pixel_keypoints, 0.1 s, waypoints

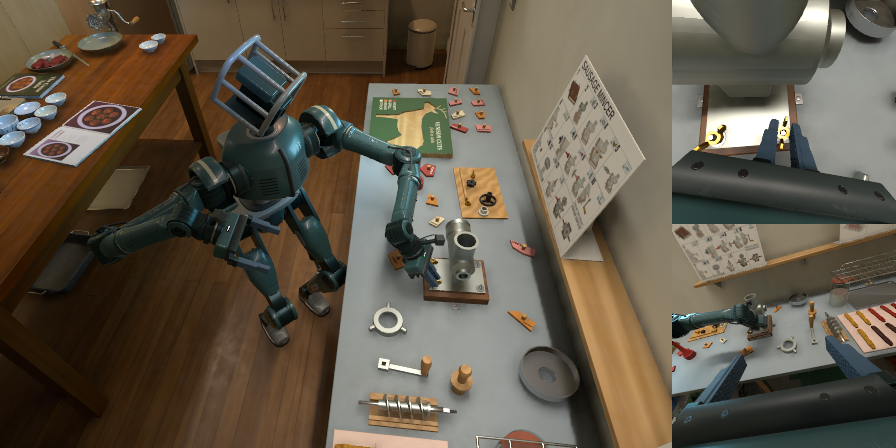R -159 60 1026, 93 32 19, -11 73 -68, 110. L 293 166 1266, 57 70 43, -36 69 -63, 17. Base. Camera 1118, -5 -69 -73

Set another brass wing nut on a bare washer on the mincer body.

L577544504596589506597579502 B500500499
